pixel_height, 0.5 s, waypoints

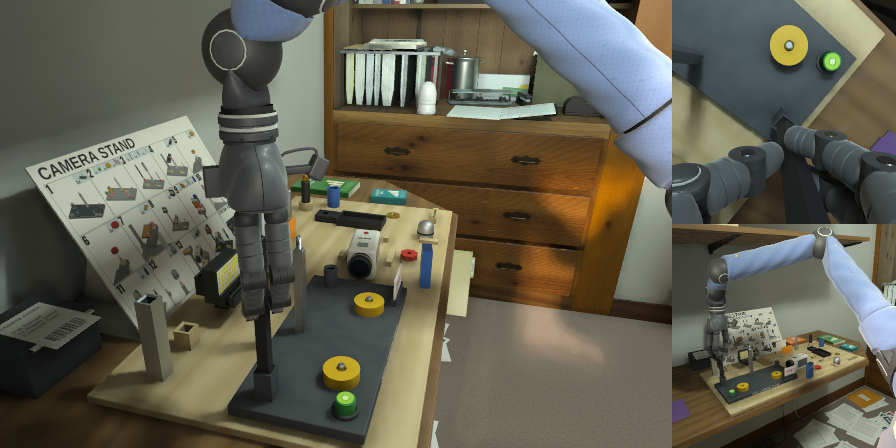R -84 292 485, 2 100 -7, 33 -7 -94, 2, tips 0 -12 176, 15 10 178, -15 16 178. Base. Camera 461, 0 39 92, 100 0 0

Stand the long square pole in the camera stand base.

R261311146500500500498t500511495i500492496m500489496 B500500500
